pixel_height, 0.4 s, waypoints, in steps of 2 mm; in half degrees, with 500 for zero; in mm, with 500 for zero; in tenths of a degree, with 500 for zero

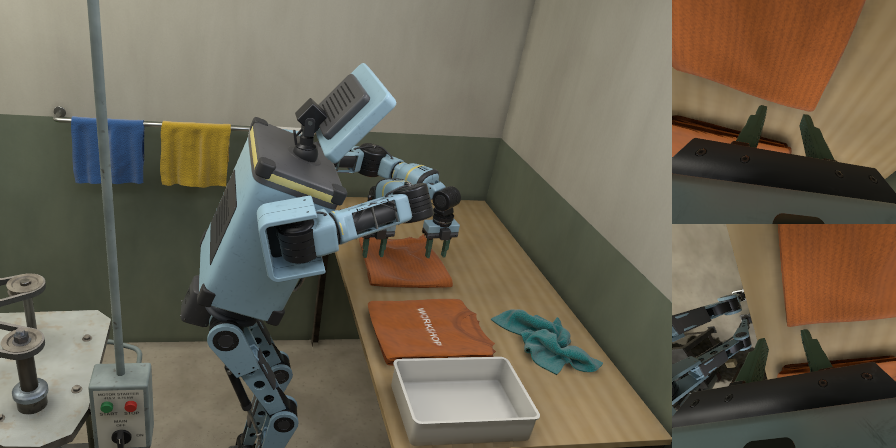R 238 1055 1777, 0 100 -1, 97 1 26, 47. L 454 1053 1810, 1 100 -1, 97 -1 25, 47. Base. Camera 1981, 5 47 88, 99 -11 0

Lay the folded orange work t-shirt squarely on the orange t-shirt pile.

R374254460500536500503 L438254461500536500500 B500500500
